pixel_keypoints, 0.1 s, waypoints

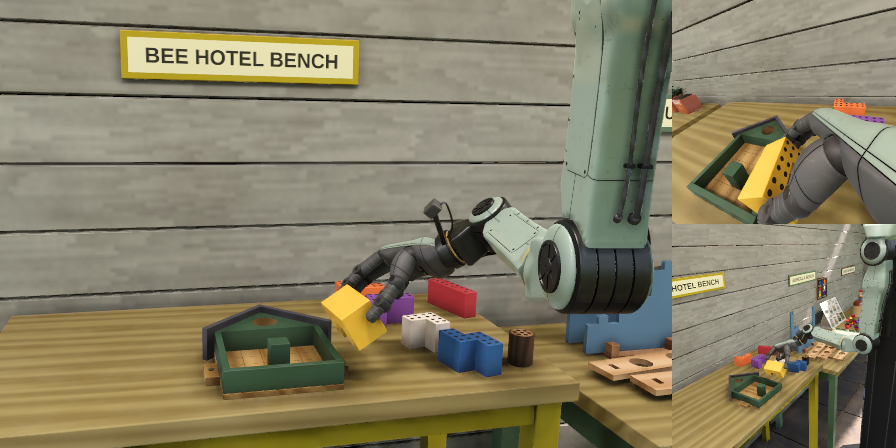R 43 133 1144, -68 73 -12, -35 -17 92, 95, tips 19 -1 149, 30 113 150, 8 113 150, -14 52 68. Base. Camera 460, 2 -98 -18

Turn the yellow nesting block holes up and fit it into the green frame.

R542513503525614508491593487t502529500i499486501m500486499r500500500
